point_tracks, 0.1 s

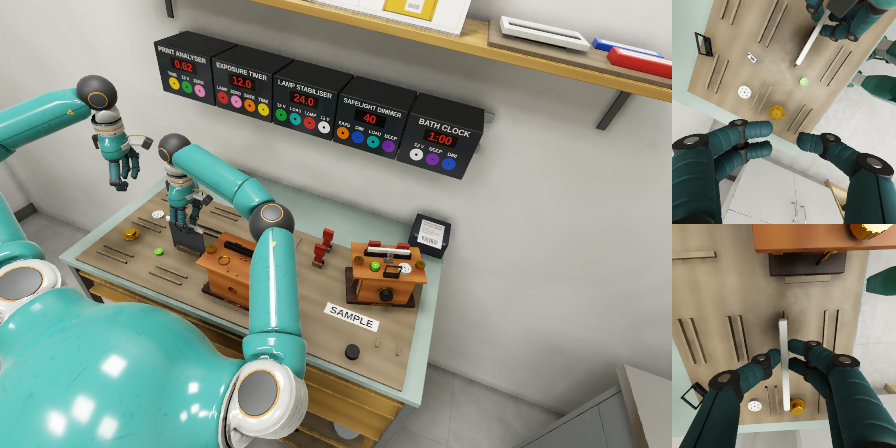R -399 2 946, -14 74 66, -32 60 -73, 5, tips 0 -11 146, 12 11 147, -12 11 147. L -534 -106 890, -13 73 68, 13 69 -71, 23, tips 0 21 129, 12 -19 130, -12 -19 131. Base. Camera 823, 13 -72 -68
0: (182.4, 188.5, 0.867)
1: (191.8, 221.2, 0.955)
2: (186.1, 226.5, 0.937)
3: (0.000, -0.011, 0.146)
4: (0.012, 0.011, 0.147)
5: (-0.012, 0.011, 0.147)
10: (112.9, 140.3, 0.809)
11: (124.7, 186.8, 0.875)
12: (129.6, 176.7, 0.906)
13: (0.000, 0.021, 0.129)
14: (0.012, -0.019, 0.130)
15: (-0.012, -0.019, 0.131)
base: (0.000, 0.000, 0.000)

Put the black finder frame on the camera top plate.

0: (182.3, 188.6, 0.867)
1: (191.2, 221.7, 0.953)
2: (186.6, 226.1, 0.939)
3: (0.000, -0.001, 0.142)
4: (0.012, 0.006, 0.144)
5: (-0.012, 0.002, 0.144)
10: (113.0, 140.1, 0.810)
11: (124.8, 186.6, 0.876)
12: (129.7, 176.6, 0.906)
13: (0.000, 0.021, 0.130)
